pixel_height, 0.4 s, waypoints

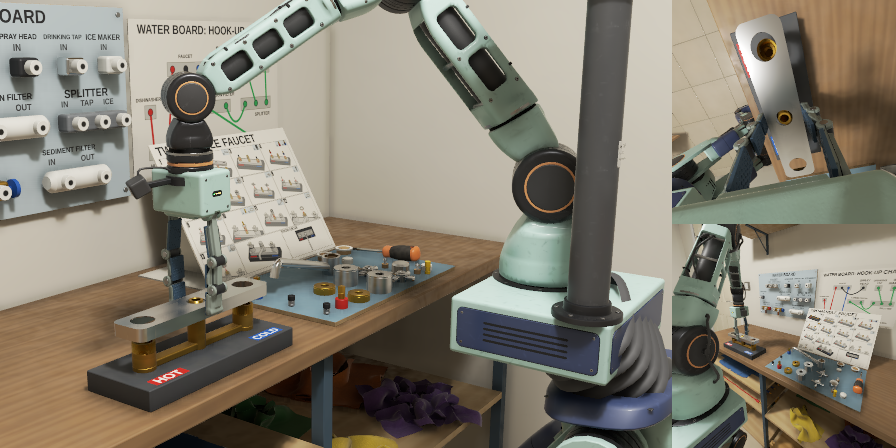R -197 359 1159, 1 100 0, -83 1 56, 57. Base. Camera 467, 0 21 98, 100 -1 0

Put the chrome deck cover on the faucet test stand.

R194301099500500500491 B500500500
